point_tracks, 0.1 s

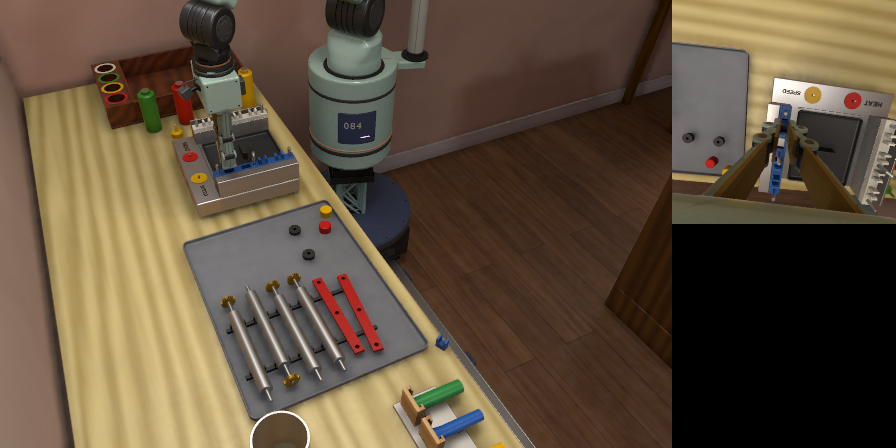R -267 -163 1403, -1 73 68, -40 -63 67, 13. Base. Camera 980, 0 -73 -68
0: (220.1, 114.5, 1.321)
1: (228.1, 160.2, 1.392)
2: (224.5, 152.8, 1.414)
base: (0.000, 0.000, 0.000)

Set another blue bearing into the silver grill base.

0: (219.4, 115.2, 1.322)
1: (227.1, 159.4, 1.397)
2: (224.9, 154.9, 1.411)
